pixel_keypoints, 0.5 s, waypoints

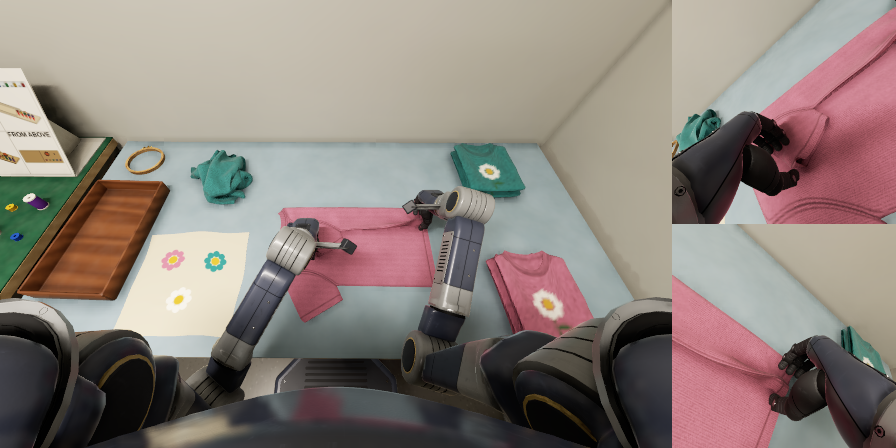R 243 -15 717, 0 55 83, 0 -83 55, 38, tips 15 21 124, 21 73 125, 4 73 125, -12 74 122, -28 76 109. L -63 62 665, 0 54 84, 0 84 -54, 37, tips 15 -21 125, 21 -74 125, 4 -73 126, -12 -74 122, -28 -75 109. Base. Head 0 58. Camera 631, 0 -53 -85

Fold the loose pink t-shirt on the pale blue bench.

R603476428591535423585505439t500500500l500500500 L469522440472579430474545448t500500500i500500500m500500500r500500499l500500500 B500500500
